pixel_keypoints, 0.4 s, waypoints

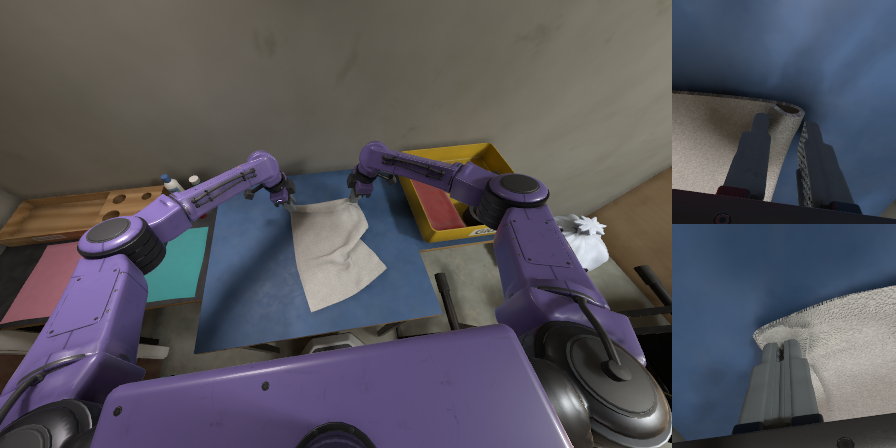R 63 -92 807, -21 47 86, 12 89 -45, 4. L -158 -68 790, 19 41 89, -16 -88 44, 24. Base. Head -8 58. Camera 672, 0 -53 -85

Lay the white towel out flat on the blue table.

R527428500516454503517466497 L440430455454455461455471459 B500500500
